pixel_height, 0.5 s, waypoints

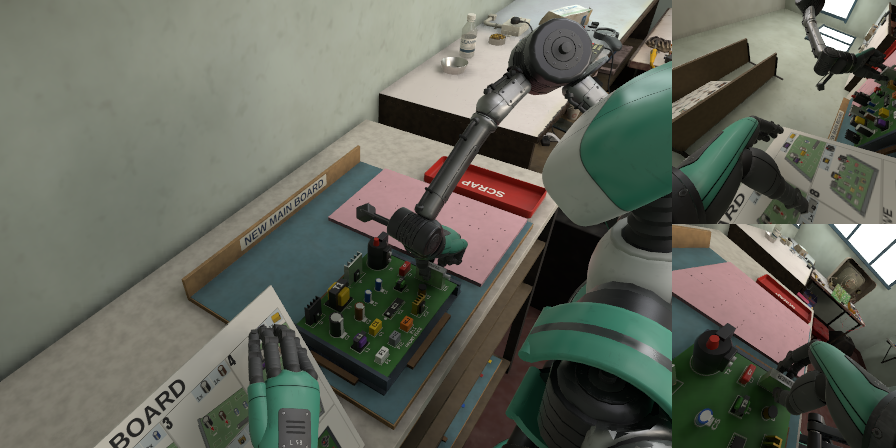R 156 690 706, 3 100 8, 59 -8 80, 13, tips 15 33 124, 25 61 126, 5 61 125, -10 43 56, -22 41 51. L -88 546 366, -39 59 71, -18 71 -68, 96, tips 15 12 123, 21 -106 124, 4 -106 125, -13 -107 122, -28 -104 102. Base. Camera 765, -2 63 78, 100 3 0

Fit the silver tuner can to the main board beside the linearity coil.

R431264086500500500519t500491500i499509500m501511500r500499507l501498506 L276383220 B500500500
